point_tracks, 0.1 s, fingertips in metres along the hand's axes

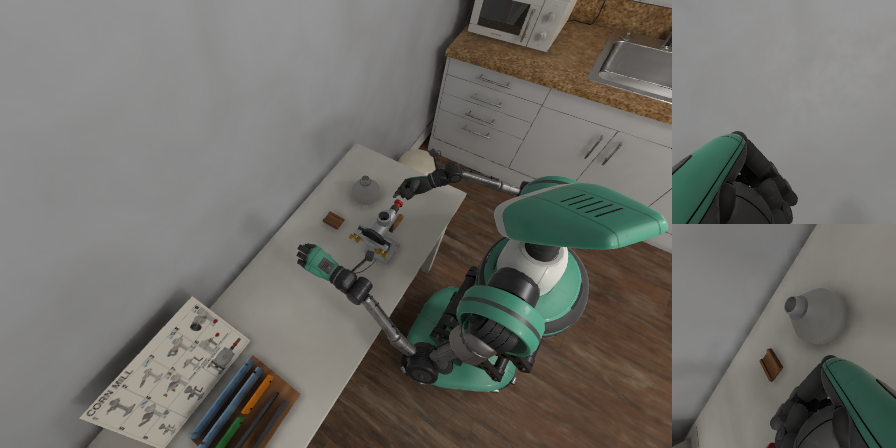R 231 -108 1274, -78 61 -12, -34 -25 91, 0, tips 21 44 80, 18 48 124, 6 43 74, -10 40 66, -22 38 60. L -95 75 1042, -56 -22 80, 59 57 57, 0, tips 21 -44 80, 17 -48 124, 6 -44 75, -10 -40 66, -22 -39 59. Base. Camera 1257, -9 -51 -86
0: (418.9, 176.5, 1.289)
1: (396.7, 195.4, 1.265)
2: (394.0, 194.5, 1.283)
3 thumb: (0.021, 0.044, 0.080)
4 index: (0.018, 0.048, 0.124)
5 middle: (0.006, 0.043, 0.074)
6 ring: (-0.010, 0.040, 0.066)
7 little: (-0.022, 0.038, 0.060)
10: (325.1, 258.7, 0.946)
11: (306.6, 248.5, 1.047)
12: (302.5, 245.2, 1.036)
13 thumb: (0.021, -0.044, 0.080)
14 index: (0.017, -0.048, 0.124)
15 middle: (0.006, -0.044, 0.075)
16 ring: (-0.010, -0.040, 0.066)
17 little: (-0.022, -0.039, 0.059)
base: (0.000, 0.000, 0.000)

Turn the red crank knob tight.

0: (419.0, 176.6, 1.288)
1: (396.6, 195.4, 1.264)
2: (394.0, 194.5, 1.282)
4 index: (0.017, 0.048, 0.124)
6 ring: (-0.010, 0.040, 0.067)
10: (325.1, 258.7, 0.946)
11: (306.6, 248.4, 1.048)
12: (302.5, 245.1, 1.036)
14 index: (0.017, -0.047, 0.125)
15 middle: (0.006, -0.043, 0.075)
16 ring: (-0.010, -0.040, 0.067)
17 little: (-0.022, -0.038, 0.060)
